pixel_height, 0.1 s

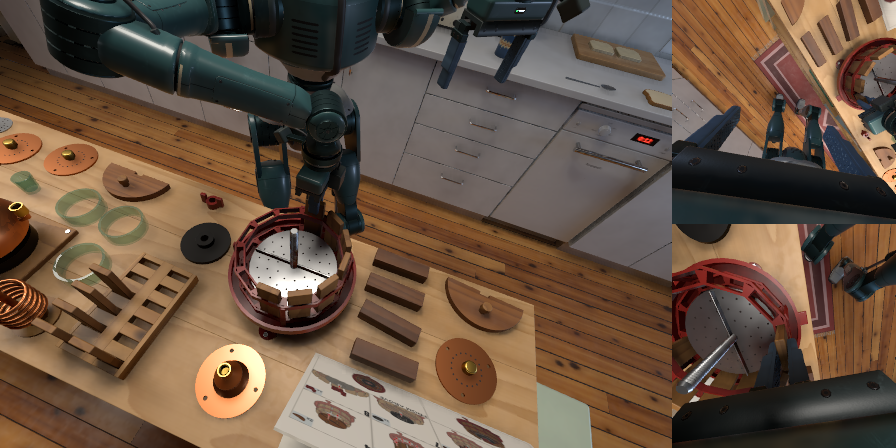R 13 495 417, -1 100 -1, 35 1 94, 11. L 263 248 516, 0 100 0, -94 0 -34, 110. Base. Camera 653, 9 80 60, 99 -11 0

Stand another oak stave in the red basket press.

R315207146500500500489 L473075405 B500500500
